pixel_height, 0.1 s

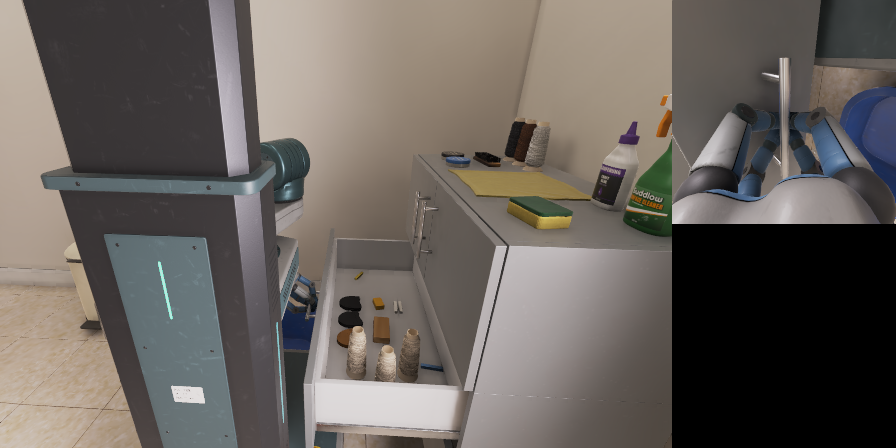R -67 649 880, 76 65 -4, -42 54 73, 3, tips 0 -11 154, 10 0 157, 0 10 157, -10 0 154. Camera 715, 1 38 92, 100 -1 0

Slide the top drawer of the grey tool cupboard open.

R312303070500500500500t500490502i499500497m500499497r496500501
